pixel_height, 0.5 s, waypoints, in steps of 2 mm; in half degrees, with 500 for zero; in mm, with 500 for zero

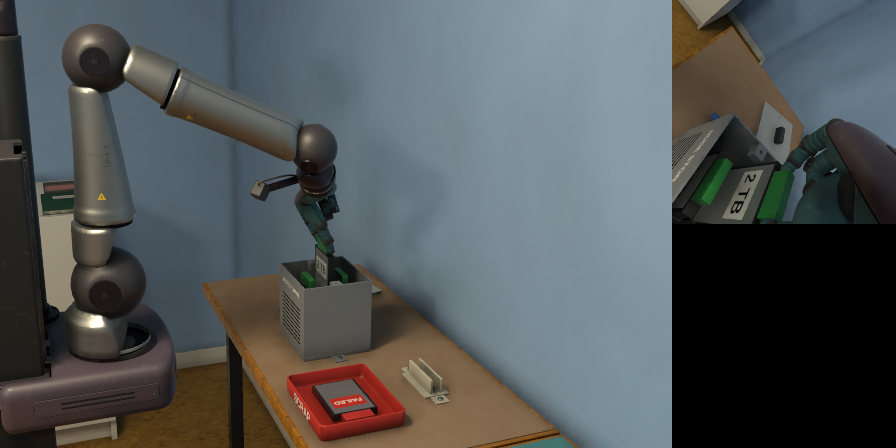R -18 456 1388, 32 94 13, -35 -1 94, 27, tips 14 18 124, 14 75 125, 7 45 63, -10 43 56, -22 42 50. Camera 1493, 0 29 96, 100 -1 0

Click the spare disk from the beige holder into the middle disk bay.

R322270490500500500485t502526494i504473493m500500501r500500500l500500500
